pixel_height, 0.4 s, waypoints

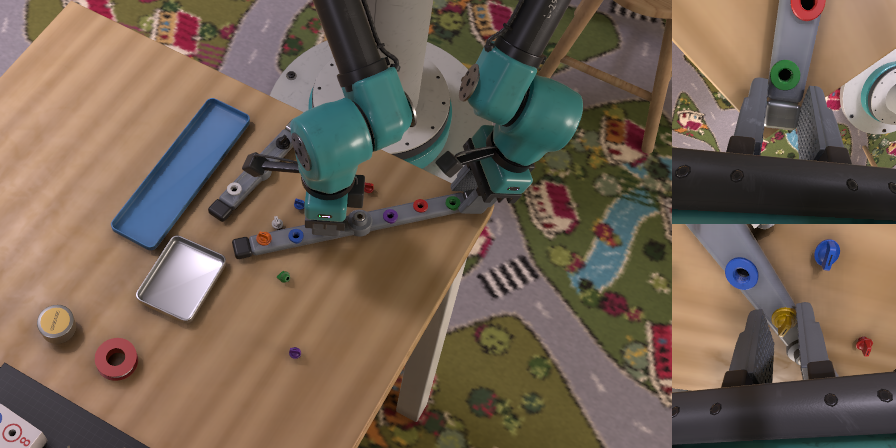R 15 1265 736, 0 100 0, 7 0 100, 22. L 218 1279 784, -39 92 -10, -25 0 97, 27. Camera 1301, 2 87 50, 100 -2 0

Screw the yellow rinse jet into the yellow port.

R326217036500402500500 L469194022500500500473
